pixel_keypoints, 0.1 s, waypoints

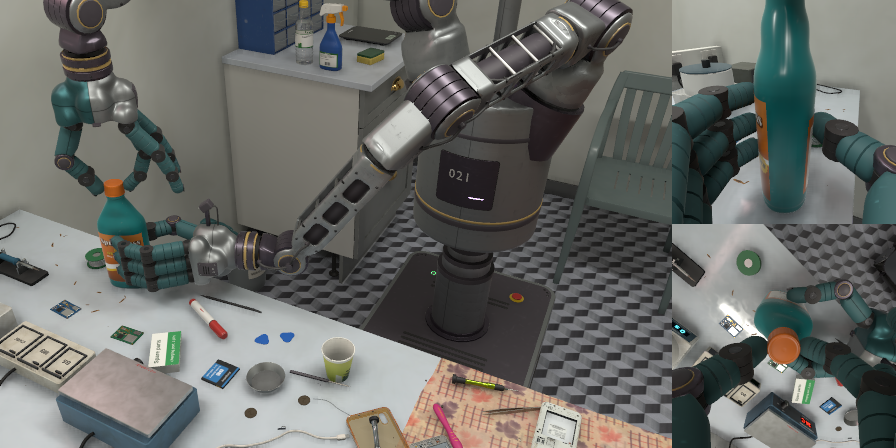R -453 -87 1236, -4 80 60, 96 -14 25, 34, tips 0 -33 231, 37 124 232, 0 29 234, -37 124 232. L -441 46 1322, -100 -5 5, 7 -55 83, 55, tips 0 43 231, 37 -40 235, 0 -40 234, -37 -40 234. Camera 873, 1 -84 -55

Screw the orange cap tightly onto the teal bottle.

R267356507269438503288435500t500506498i500500500m500491497r500500500 L352534500302519495293542505t500474492i500515496m500513496r500514497
